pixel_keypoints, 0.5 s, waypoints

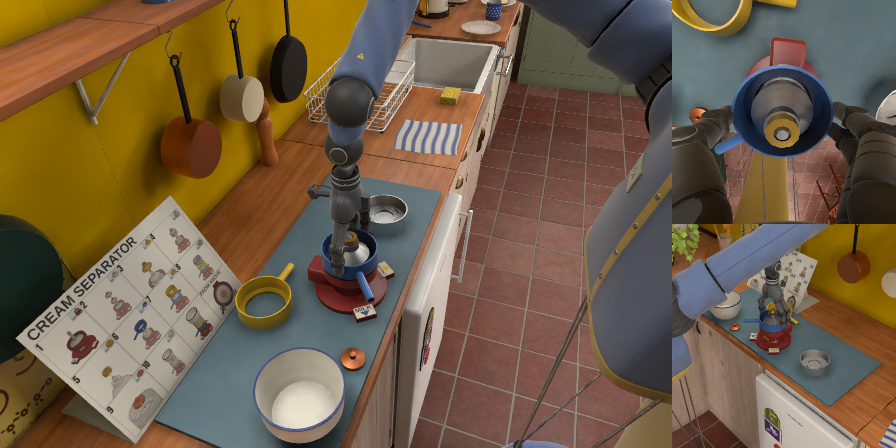R 30 49 1120, 6 76 65, 33 -63 71, 122, tips 0 -75 177, 15 69 178, -15 69 178. Base. Camera 1819, -5 -77 -64

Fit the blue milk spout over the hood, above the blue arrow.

R510471502503561507520507498t500513502i500489501m500489501 B500501500
